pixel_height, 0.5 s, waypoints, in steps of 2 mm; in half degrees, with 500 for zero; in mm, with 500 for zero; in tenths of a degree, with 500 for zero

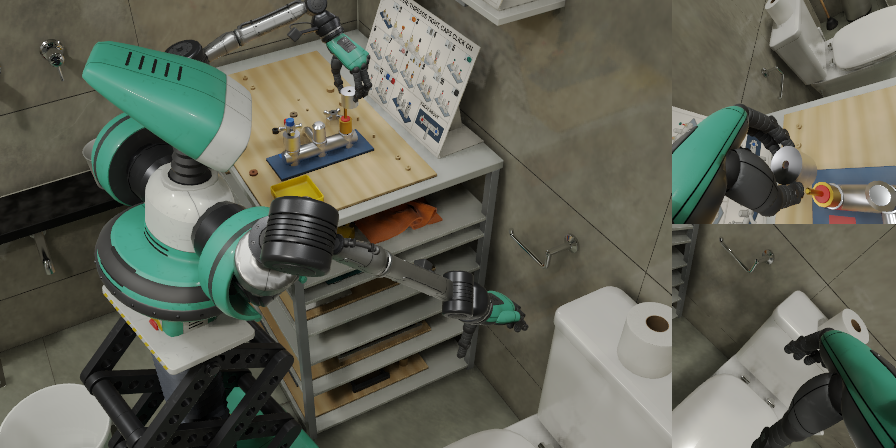R 233 1113 929, 0 100 0, 78 0 63, 96, tips 15 -12 123, 21 106 124, 4 106 125, -13 107 122, -28 104 102. L -1 1020 1618, 2 100 0, -79 2 62, 34, tips 15 -20 124, 24 -70 126, 6 -69 125, -10 -42 56, -22 -42 51. Base. Camera 2045, -2 67 75, 100 4 0

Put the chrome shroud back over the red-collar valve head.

R483334466 L345100494500500501485t501482496i499511497m501508497r499499499l500500500 B500500500
